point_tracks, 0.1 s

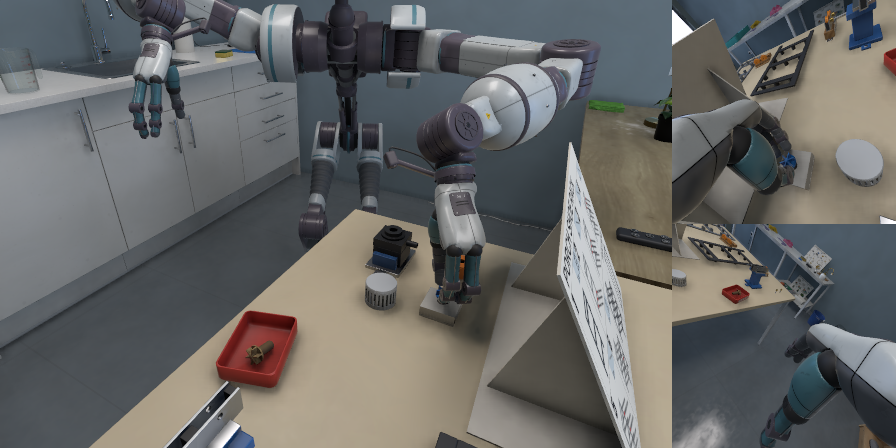R -386 -236 927, 0 87 50, -11 49 -86, 119, tips 21 -14 152, 30 130 154, 6 130 155. L 186 102 688, 0 87 50, -16 -49 86, 24, tips 22 -38 152, 33 -83 154, 9 -82 153. Base. Camera 1240, 0 -87 -50
0: (153.5, 62.9, 0.867)
1: (178.6, 111.2, 0.987)
2: (149.9, 128.1, 0.867)
3: (0.021, -0.014, 0.152)
4: (0.030, 0.130, 0.154)
5: (0.006, 0.130, 0.155)
10: (455.5, 221.3, 0.629)
11: (440.4, 275.4, 0.707)
12: (450.5, 291.5, 0.669)
13: (0.022, -0.038, 0.152)
14: (0.033, -0.083, 0.154)
15: (0.009, -0.082, 0.153)
base: (0.000, 0.000, 0.000)

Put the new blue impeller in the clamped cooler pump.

0: (153.4, 63.1, 0.867)
1: (178.6, 111.3, 0.987)
2: (149.9, 128.3, 0.867)
10: (454.9, 224.6, 0.632)
11: (440.0, 278.4, 0.710)
12: (449.9, 294.3, 0.672)
13: (0.022, -0.037, 0.153)
14: (0.033, -0.082, 0.155)
15: (0.009, -0.079, 0.155)
